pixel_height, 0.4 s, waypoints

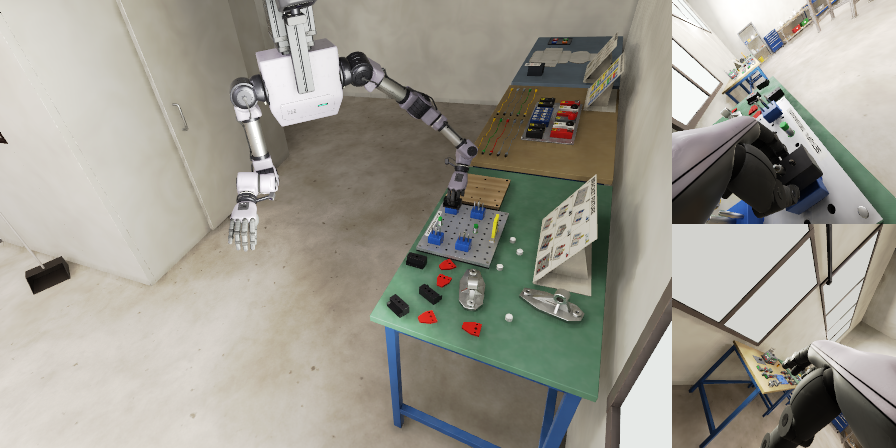R -368 747 943, -6 84 -54, 14 -53 -84, 96, tips 15 -12 123, 26 105 124, 5 106 125, -16 106 122, -40 102 103. L 414 1088 1547, -1 100 -1, 50 1 86, 28, tips 15 -26 124, 22 -70 125, 5 -69 125, -12 -43 56, -28 -40 50. Base. Camera 1152, -8 60 80, 99 13 0

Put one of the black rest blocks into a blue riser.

R251243405 L452199064500500500513t500509500i501492500m500492500r500501503l500501502 B500500500
